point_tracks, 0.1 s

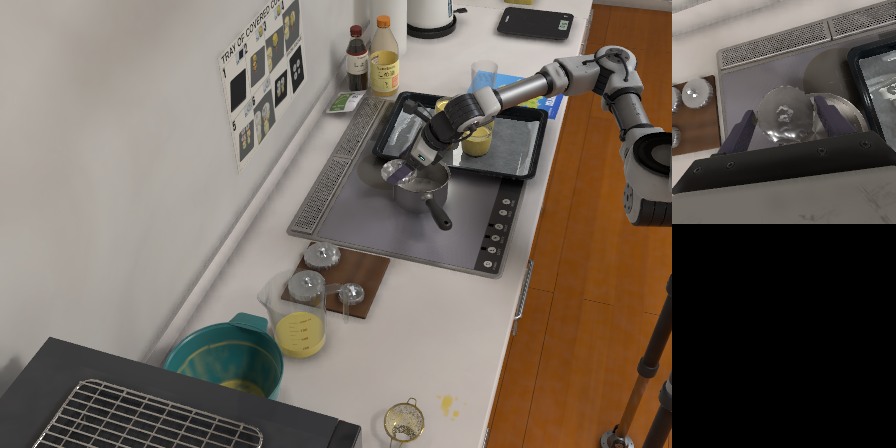R 145 -130 1725, -54 45 71, 35 -65 68, 81. Base. Camera 1196, -6 -74 -67
0: (431.4, 138.2, 1.639)
1: (391.8, 179.6, 1.690)
2: (404.7, 153.3, 1.759)
base: (0.000, 0.000, 0.000)

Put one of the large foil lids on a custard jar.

0: (440.6, 128.6, 1.662)
1: (399.8, 166.0, 1.724)
2: (418.3, 142.2, 1.786)
